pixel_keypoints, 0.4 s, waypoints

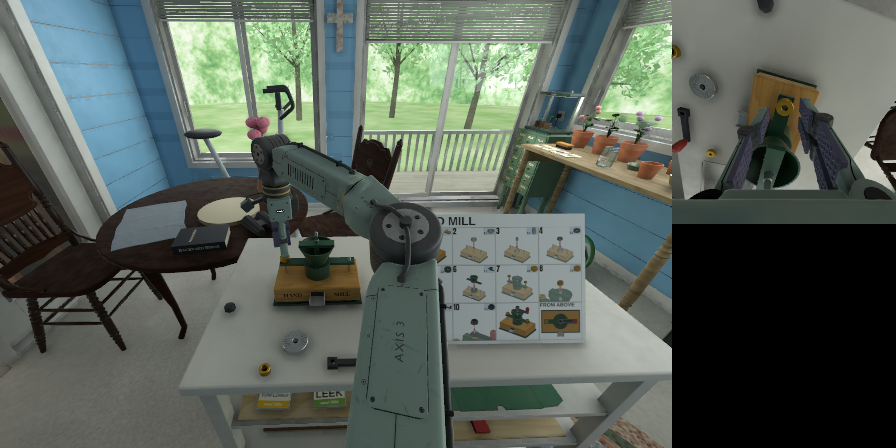R -139 55 696, 0 87 50, -29 -48 83, 38. Base. Camera 550, 0 -87 -50

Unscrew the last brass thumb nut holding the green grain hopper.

R443486527
